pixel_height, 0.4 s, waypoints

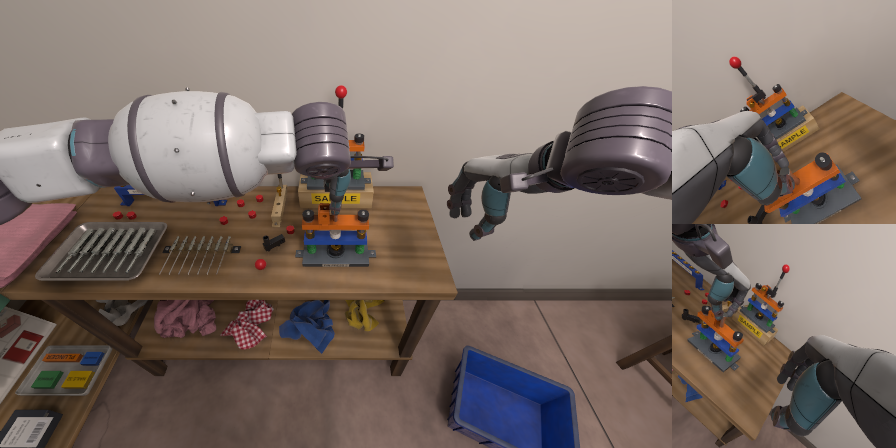R 248 374 372, 0 100 0, -17 0 98, 37, tips 21 30 153, 33 87 154, 9 87 155. L -1 430 484, 0 100 1, 0 1 -100, 5, tips 21 -40 153, 24 -74 155, 9 -55 79. Base. Head 0 46. Camera 620, 0 72 69, 100 0 0

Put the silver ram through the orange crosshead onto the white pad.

R468219245500500500501t500500500i500500500m500500500 L335211158500500497495t501487496i502513496m500500500 B500500500
